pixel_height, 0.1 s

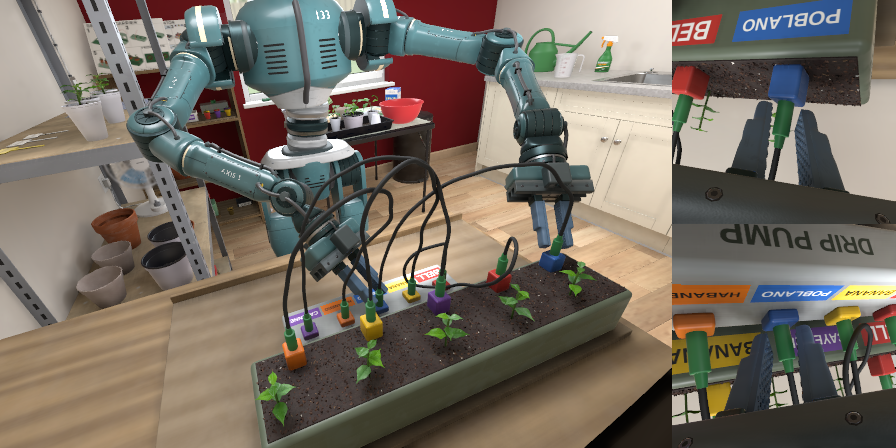R 31 359 378, 60 63 -49, 64 -1 77, 20. L 319 300 409, -13 64 -75, 99 0 -17, 20. Base. Camera 440, -4 51 86, 100 9 0

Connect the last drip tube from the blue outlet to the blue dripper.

R372292081500500500506 L553239139 B500500500
